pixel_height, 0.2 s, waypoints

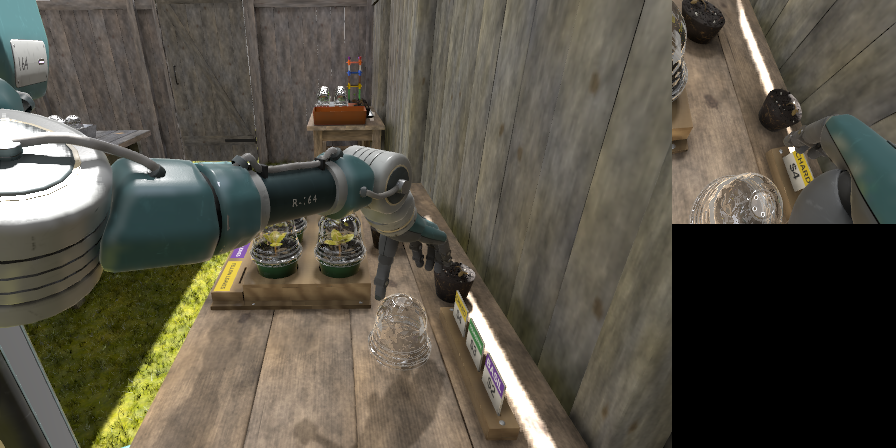R 104 331 505, 0 100 2, 70 -2 71, 96, tips 15 -12 122, 21 104 125, 4 106 125, -12 107 122, -28 105 102. Base. Camera 470, 0 43 90, 100 1 0

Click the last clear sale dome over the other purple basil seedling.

R404285124500501500499t500501501i500502499m500501500r500500500l500500500 B500500500
